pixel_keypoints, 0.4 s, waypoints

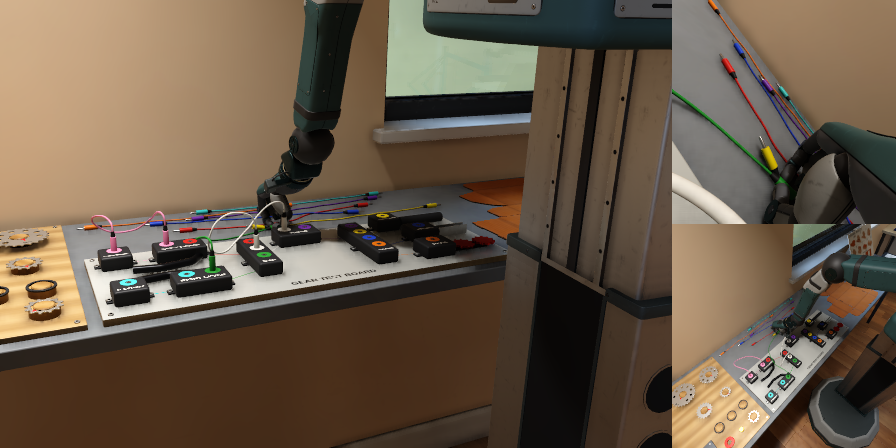R -122 14 1353, 0 91 41, -60 -32 73, 0, tips 18 36 105, 19 56 107, 7 43 73. Base. Camera 426, 2 -95 -31

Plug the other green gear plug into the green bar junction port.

R436416497441505497436500497t502518490i504483490m500500496 B500500500
